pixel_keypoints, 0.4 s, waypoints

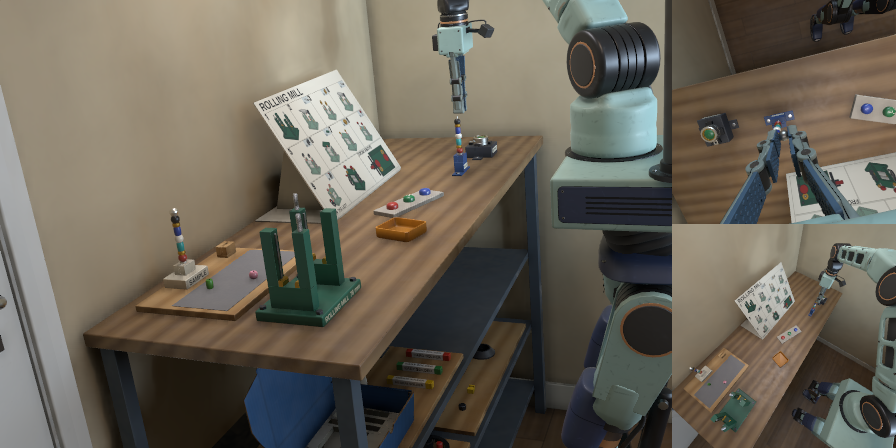R 293 -285 1846, 12 94 32, -38 34 -86, 14. Base. Camera 516, -12 -94 -31

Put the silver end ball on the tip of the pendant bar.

R618243500618318499625320501
